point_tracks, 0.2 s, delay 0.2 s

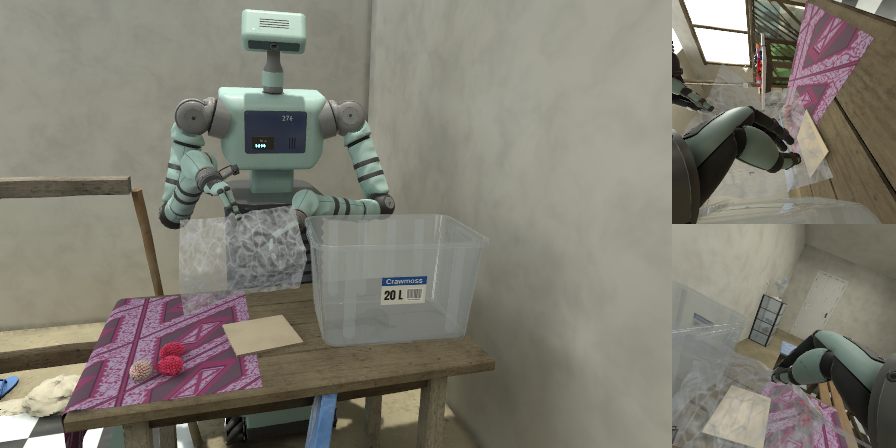R -235 -19 1081, 50 87 -1, 22 -14 -97, 0, tips 11 36 105, 14 45 106, 5 38 53. L -137 101 1197, 22 89 -40, 83 5 56, 13, tips 13 -27 105, 18 -52 106, 4 -52 105. Camera 1109, 2 -97 -24
0: (211.6, 171.8, 1.082)
1: (236.5, 215.8, 1.091)
2: (236.6, 214.5, 1.071)
3: (0.011, 0.036, 0.105)
4: (0.014, 0.045, 0.106)
5: (0.005, 0.038, 0.053)
10: (275.8, 220.7, 1.245)
11: (288.7, 261.0, 1.206)
12: (277.7, 261.0, 1.188)
13: (0.013, -0.027, 0.105)
14: (0.018, -0.052, 0.106)
15: (0.004, -0.052, 0.105)

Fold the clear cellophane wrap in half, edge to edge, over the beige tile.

0: (211.8, 172.6, 1.084)
1: (236.6, 216.6, 1.092)
2: (236.6, 215.4, 1.072)
3: (0.014, 0.051, 0.100)
4: (0.017, 0.029, 0.100)
10: (275.8, 220.7, 1.245)
11: (288.8, 261.0, 1.206)
12: (277.6, 261.0, 1.187)
13: (0.014, -0.026, 0.104)
14: (0.018, -0.053, 0.106)
